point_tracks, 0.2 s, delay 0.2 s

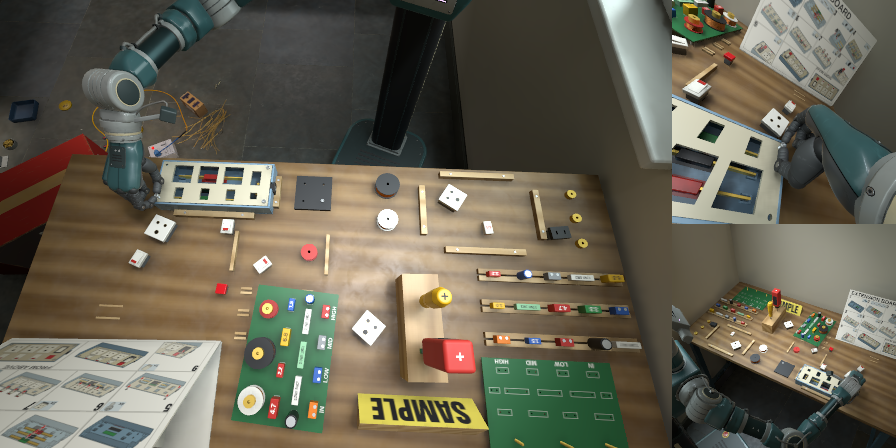R -397 -57 678, 4 47 88, -18 87 -45, 0, tips 17 35 106, 19 56 108, 7 43 72, -10 41 64, -22 39 58. Base. Camera 667, 1 -33 -95
0: (119.6, 162.4, 0.572)
1: (157.5, 193.5, 0.683)
2: (153.5, 201.0, 0.674)
3: (0.017, 0.035, 0.106)
4: (0.019, 0.056, 0.108)
5: (0.007, 0.043, 0.072)
6: (-0.010, 0.041, 0.064)
7: (-0.022, 0.039, 0.058)
base: (0.000, 0.000, 0.000)

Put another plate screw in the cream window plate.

0: (120.9, 163.8, 0.577)
1: (158.4, 194.4, 0.688)
2: (154.4, 201.9, 0.679)
4: (0.019, 0.055, 0.108)
7: (-0.021, 0.039, 0.058)
